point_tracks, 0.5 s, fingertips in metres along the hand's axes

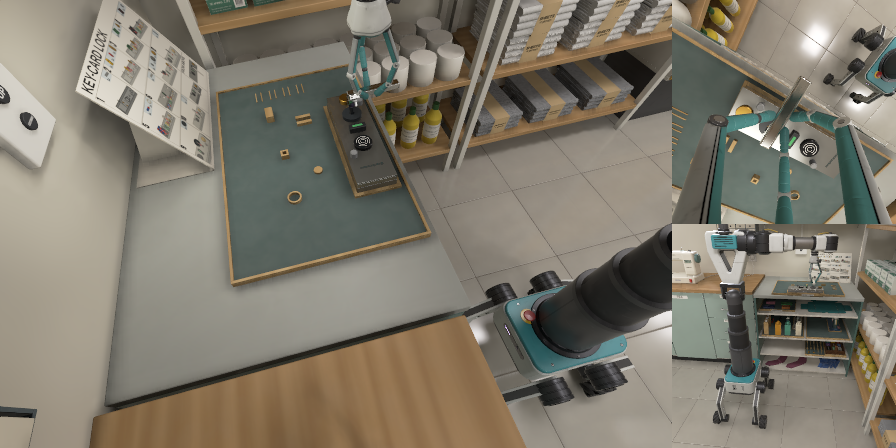R 79 -309 769, 10 51 85, 26 81 -52, 21, tips 0 -21 199, 13 8 199, -13 8 199. Base. Camera 1466, -7 -53 -84
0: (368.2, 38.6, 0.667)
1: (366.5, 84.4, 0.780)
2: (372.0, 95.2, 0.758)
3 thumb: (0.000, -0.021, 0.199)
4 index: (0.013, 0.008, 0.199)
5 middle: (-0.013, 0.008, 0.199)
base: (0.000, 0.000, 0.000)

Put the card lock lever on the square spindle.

0: (368.1, 40.5, 0.671)
1: (367.1, 87.9, 0.780)
2: (370.6, 94.8, 0.766)
3 thumb: (0.000, -0.013, 0.197)
4 index: (0.012, 0.004, 0.198)
5 middle: (-0.011, 0.003, 0.198)
